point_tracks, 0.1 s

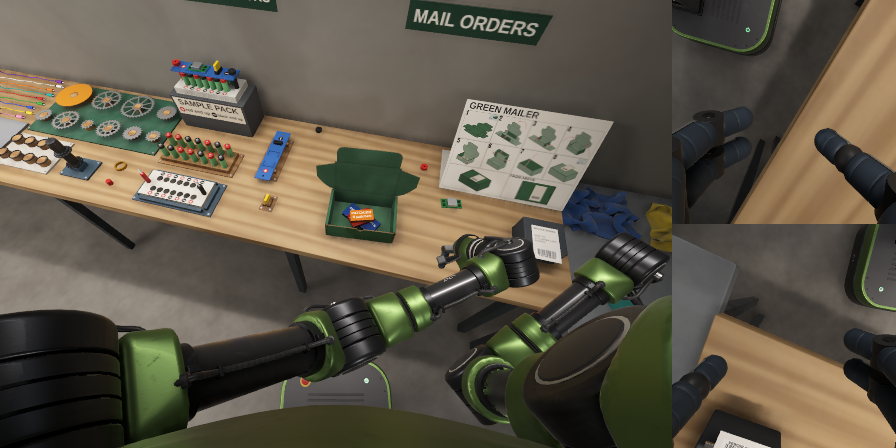R 595 187 722, 0 62 78, -96 21 -16, 80, tips 0 -49 145, 12 48 147, -12 49 147. L 292 134 786, -14 54 83, -17 -84 52, 43, tips 0 30 146, 12 -29 147, -12 -30 147. Base. Head 0 60. Camera 878, 0 -50 -87
0: (617.7, 276.5, 0.628)
1: (597.9, 295.2, 0.730)
2: (563.6, 305.6, 0.713)
3: (0.000, -0.049, 0.145)
4: (0.012, 0.048, 0.147)
5: (-0.012, 0.049, 0.147)
10: (469.2, 252.8, 0.686)
11: (441.5, 262.9, 0.802)
12: (450.2, 284.9, 0.770)
13: (0.000, 0.030, 0.146)
14: (0.012, -0.029, 0.147)
15: (-0.012, -0.030, 0.147)
base: (0.000, 0.000, 0.000)
head: (0.001, 1.050)

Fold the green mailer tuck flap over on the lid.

0: (602.3, 262.2, 0.640)
1: (568.2, 280.6, 0.750)
2: (542.9, 281.7, 0.731)
3: (0.000, -0.037, 0.145)
4: (0.012, 0.036, 0.147)
5: (-0.012, 0.038, 0.147)
10: (430.5, 231.2, 0.712)
11: (416.5, 252.9, 0.817)
12: (431.3, 266.3, 0.786)
13: (0.000, 0.025, 0.146)
14: (0.012, -0.024, 0.147)
15: (-0.012, -0.025, 0.147)
